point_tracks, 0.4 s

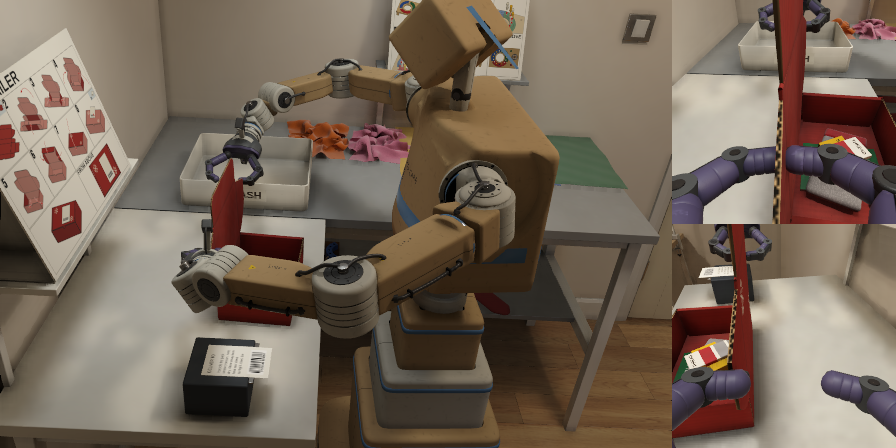R -250 -93 1500, -22 77 -61, -97 -14 18, 44, tips 0 -29 127, 0 32 131. L -238 52 1271, -8 -20 98, 100 -2 8, 0, tips 0 8 128, 0 -7 129. Base. Camera 1680, 6 -85 -52
0: (242.5, 146.5, 1.572)
1: (239.8, 184.3, 1.494)
2: (213.6, 180.8, 1.505)
3: (0.000, -0.029, 0.127)
4: (0.000, 0.032, 0.131)
10: (206.4, 265.8, 1.154)
11: (218.5, 249.6, 1.272)
12: (208.1, 249.8, 1.270)
13: (0.000, 0.008, 0.128)
14: (0.000, -0.007, 0.129)
base: (0.000, 0.000, 0.000)

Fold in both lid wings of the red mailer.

0: (236.5, 154.6, 1.541)
1: (246.4, 193.1, 1.466)
2: (215.3, 192.2, 1.465)
3: (0.000, -0.036, 0.133)
4: (0.000, 0.031, 0.131)
10: (206.9, 263.5, 1.159)
11: (219.4, 247.6, 1.277)
12: (208.9, 247.8, 1.276)
13: (0.000, -0.004, 0.120)
14: (0.000, 0.013, 0.115)
